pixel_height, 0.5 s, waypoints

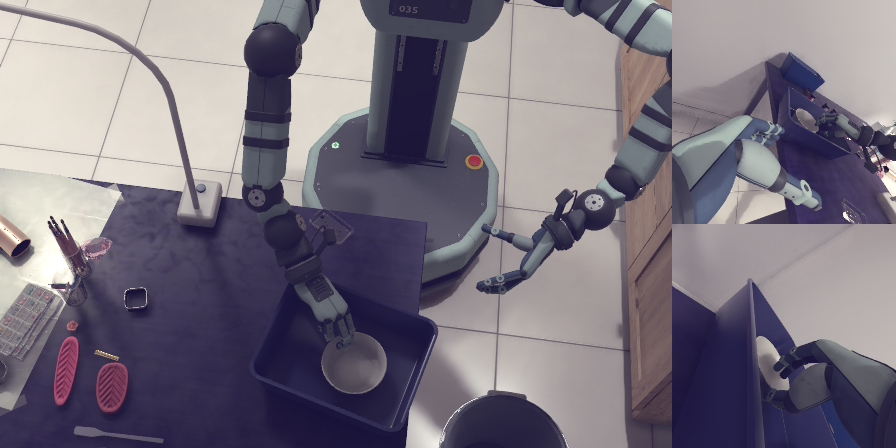R 23 1375 568, 12 89 -43, 58 -42 -70, 24, tips 12 21 104, 20 57 106, 5 57 105, -9 34 55. L 275 1316 690, -97 17 16, 10 -30 95, 81, tips 13 10 103, 18 -89 104, 3 -89 105, -11 -90 102. Camera 1434, 1 87 50, 100 -2 0

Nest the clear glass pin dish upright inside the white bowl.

R337311132509528484536t500480500i500519500m500519500r500501500 L484256119500500500500
